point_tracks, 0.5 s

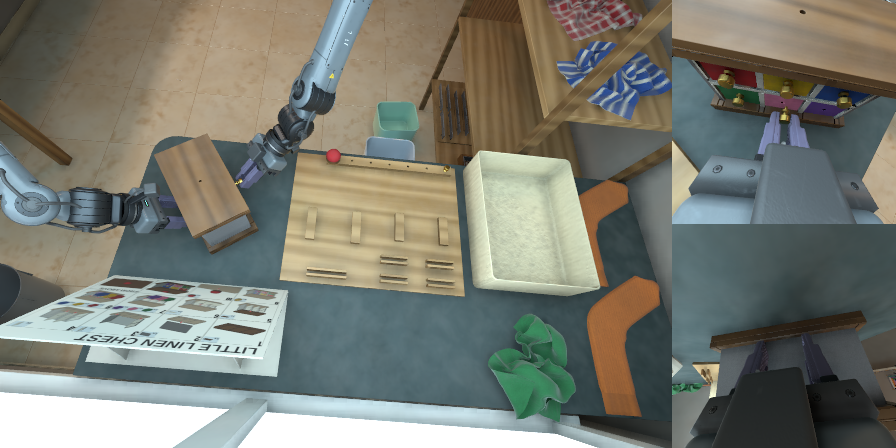R -382 -28 796, 47 2 88, -52 -80 29, 50. L -239 -115 826, -70 59 40, -52 -81 29, 14. Base. Camera 796, 7 -38 -92
0: (134.0, 209.1, 0.690)
1: (188.5, 222.9, 0.786)
2: (177.9, 200.9, 0.806)
10: (271.8, 147.5, 0.778)
11: (240.5, 174.1, 0.831)
12: (246.2, 184.2, 0.821)
base: (0.000, 0.000, 0.000)

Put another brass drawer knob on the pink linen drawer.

0: (134.0, 209.0, 0.690)
1: (188.6, 222.9, 0.786)
2: (178.0, 200.9, 0.806)
10: (269.7, 148.7, 0.777)
11: (239.7, 177.3, 0.828)
12: (243.1, 183.3, 0.823)
